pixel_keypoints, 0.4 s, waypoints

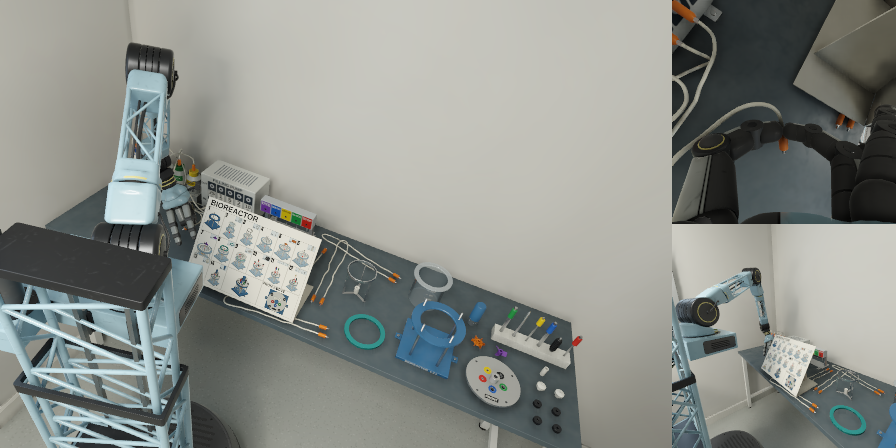R -543 7 1667, 33 83 46, 12 45 -89, 0, tips 0 -14 159, 30 118 163, 0 8 161, -30 116 164. Base. Camera 2015, 17 -76 -62

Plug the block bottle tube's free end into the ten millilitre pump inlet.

R355456504370494507368498509t500505497i500501499m500493496r500501499 B500500500
